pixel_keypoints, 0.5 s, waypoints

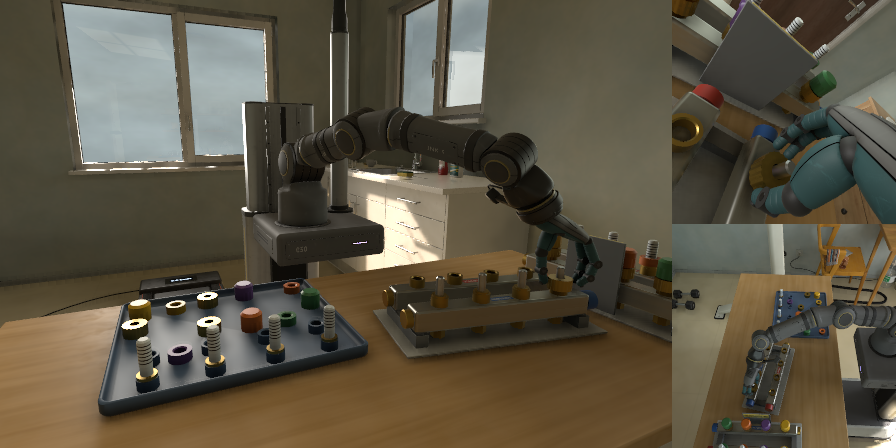R 363 87 637, 0 98 21, 100 1 -4, 41, tips 13 12 104, 20 65 105, 5 66 105. Base. Camera 307, 0 -98 -21

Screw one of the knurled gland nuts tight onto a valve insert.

R731470498704579497739579501t500501500i500500500m500500500 B500500500
